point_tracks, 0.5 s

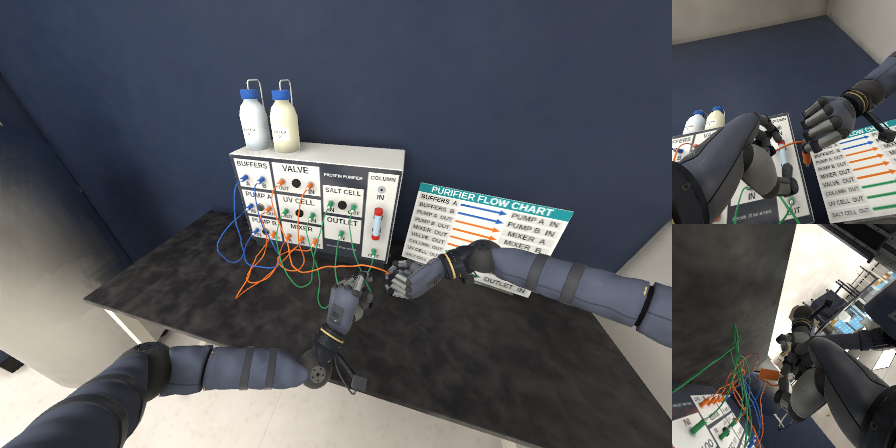R 125 125 573, -78 -19 59, -48 79 -39, 0, tips 17 37 106, 20 52 108, 7 45 62, -10 43 56, -22 42 50. L 90 153 562, 68 -31 66, 8 93 35, 21, tips 16 -22 107, 17 -72 108, 7 -43 74, -10 -40 66, -21 -39 59. Base. Head 4 34. Camera 624, 0 -83 -56
0: (432.6, 288.7, 0.502)
1: (385.3, 268.5, 0.577)
2: (382.2, 275.3, 0.569)
3: (0.017, 0.037, 0.106)
4: (0.020, 0.052, 0.108)
5: (0.007, 0.045, 0.062)
6: (-0.010, 0.043, 0.056)
7: (-0.022, 0.042, 0.050)
10: (338.8, 311.5, 0.483)
11: (371.1, 290.7, 0.570)
12: (370.7, 277.2, 0.555)
13: (0.016, -0.022, 0.107)
14: (0.017, -0.072, 0.108)
15: (0.007, -0.043, 0.074)
16: (-0.010, -0.040, 0.066)
17: (-0.021, -0.039, 0.059)
base: (0.000, 0.000, 0.000)
head: (0.069, 0.600)

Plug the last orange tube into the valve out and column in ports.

0: (426.1, 248.8, 0.513)
1: (381.1, 230.5, 0.585)
2: (378.9, 238.1, 0.586)
3: (0.018, 0.044, 0.102)
4: (0.021, 0.045, 0.103)
10: (294.1, 305.9, 0.440)
11: (327.2, 289.5, 0.545)
12: (326.9, 273.7, 0.537)
13: (0.016, -0.022, 0.106)
14: (0.017, -0.072, 0.107)
head: (0.066, 0.602)
